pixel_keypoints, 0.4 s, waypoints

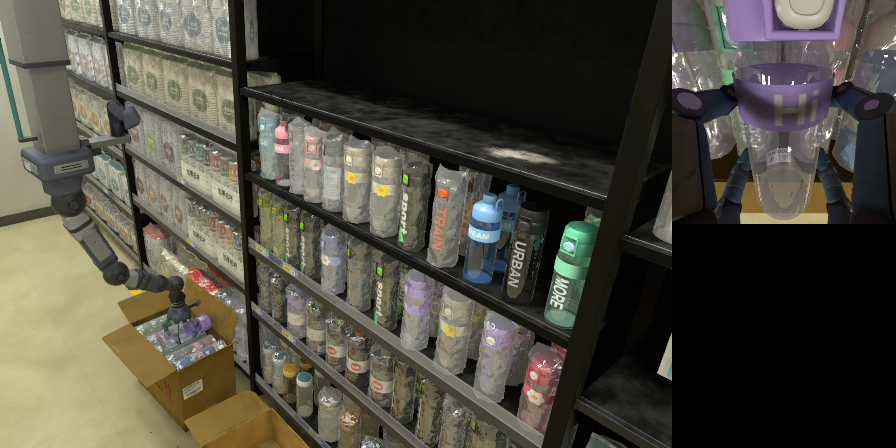R -671 477 2269, -2 90 43, 0 43 -91, 93, tips 0 -56 147, 53 3 147, 3 53 147, -53 -2 147. Base. Camera 1768, 2 -91 -42

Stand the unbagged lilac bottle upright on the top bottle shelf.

R342613491348638489341659494t500519497i474487494m490475495r525511495 B500500500
